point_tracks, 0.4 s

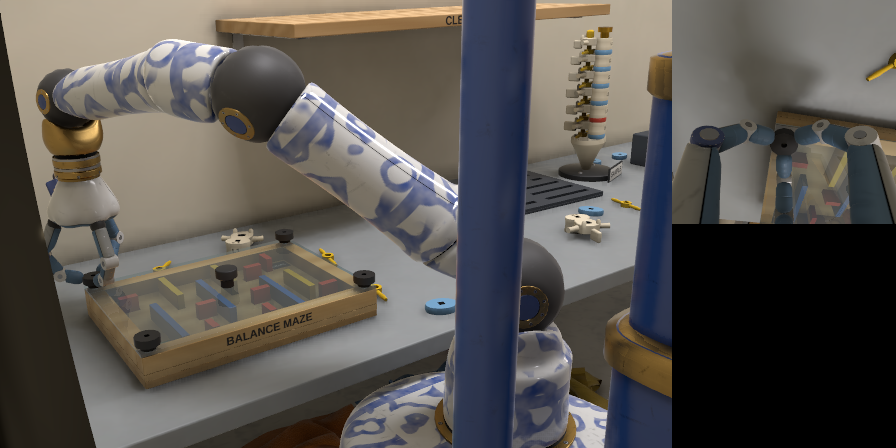R -334 79 996, 3 95 31, 98 -9 20, 25, tips 0 -20 132, 18 11 133, -18 10 132. Base. Camera 433, -3 -95 -32
0: (81.0, 196.4, 0.959)
1: (75.8, 282.0, 0.992)
2: (109.8, 278.4, 1.001)
3: (0.000, -0.020, 0.132)
4: (0.018, 0.011, 0.133)
5: (-0.018, 0.010, 0.132)
base: (0.000, 0.000, 0.000)

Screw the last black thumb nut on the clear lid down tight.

0: (80.9, 196.7, 0.959)
1: (75.1, 283.1, 0.988)
2: (110.1, 277.9, 1.003)
3: (0.000, -0.021, 0.132)
4: (0.018, 0.012, 0.133)
5: (-0.018, 0.011, 0.132)
